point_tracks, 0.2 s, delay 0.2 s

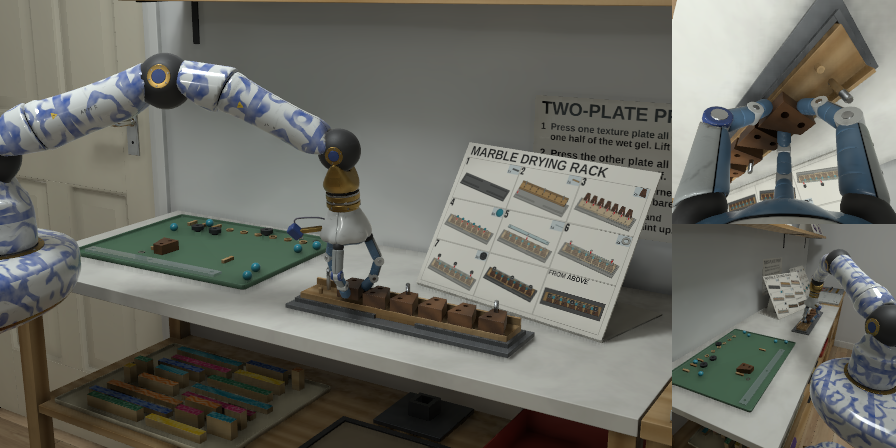R 26 110 1691, 8 94 34, 38 -34 86, 34, tips 0 -23 146, 22 13 146, -23 13 146. Base. Camera 597, -1 -97 -26
0: (344.2, 221.5, 1.651)
1: (343.8, 290.4, 1.668)
2: (354.8, 278.3, 1.715)
3: (0.000, -0.023, 0.146)
4: (0.022, 0.013, 0.146)
5: (-0.023, 0.013, 0.146)
base: (0.000, 0.000, 0.000)

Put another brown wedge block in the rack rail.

0: (344.1, 226.0, 1.653)
1: (345.3, 293.0, 1.676)
2: (353.3, 284.2, 1.710)
3: (0.000, -0.022, 0.145)
4: (0.018, 0.012, 0.145)
5: (-0.019, 0.012, 0.145)
